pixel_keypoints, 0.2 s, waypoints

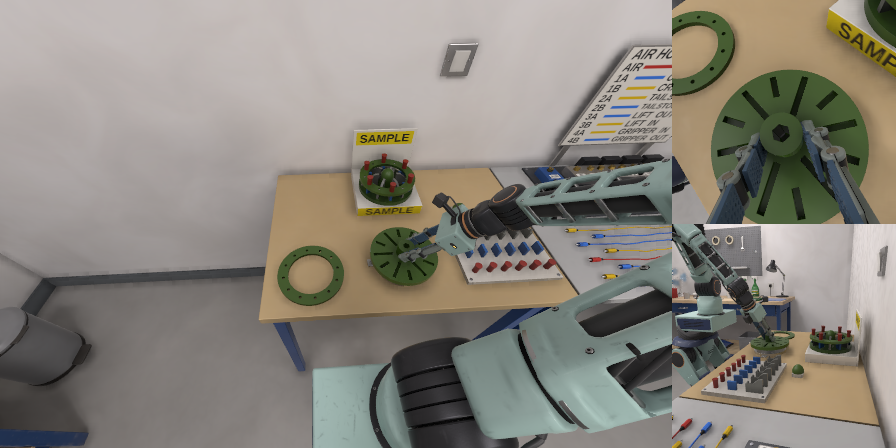R 203 68 712, -48 35 80, 43 -70 57, 43. Base. Camera 1463, 0 -65 -76

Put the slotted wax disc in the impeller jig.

R608514498570546504574526493 B500500500
